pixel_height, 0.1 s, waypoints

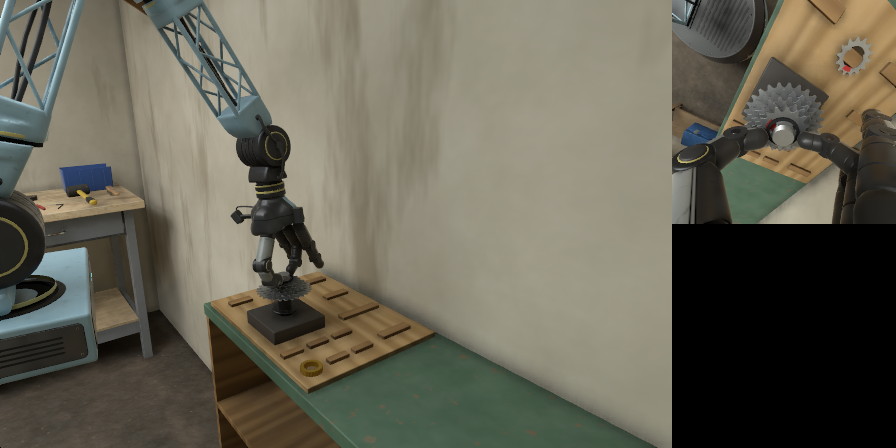R -115 381 920, 11 99 -4, 41 -1 91, 34, tips 0 -31 158, 30 107 171, 0 26 159, -30 103 173. Camera 505, 0 28 96, 100 2 0

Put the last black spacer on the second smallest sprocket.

R284277124505500509485t500504498i500500500m500494497r500506496
